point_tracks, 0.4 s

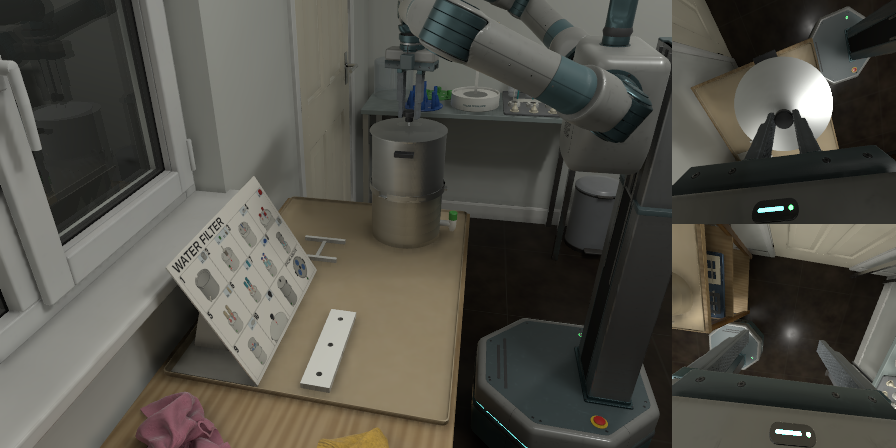R 346 -590 1857, 3 88 48, 25 -47 85, 128. L 195 -294 1408, 2 88 48, 90 19 -40, 32. Base. Camera 790, -3 -88 -48
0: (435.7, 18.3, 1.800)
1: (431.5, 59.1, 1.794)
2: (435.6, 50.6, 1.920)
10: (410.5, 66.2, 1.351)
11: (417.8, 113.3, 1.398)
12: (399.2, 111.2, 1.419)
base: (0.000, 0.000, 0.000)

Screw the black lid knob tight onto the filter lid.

0: (435.7, 18.3, 1.799)
1: (431.5, 59.1, 1.794)
2: (435.6, 50.6, 1.919)
10: (410.1, 70.8, 1.356)
11: (414.7, 117.6, 1.403)
12: (401.7, 115.2, 1.424)
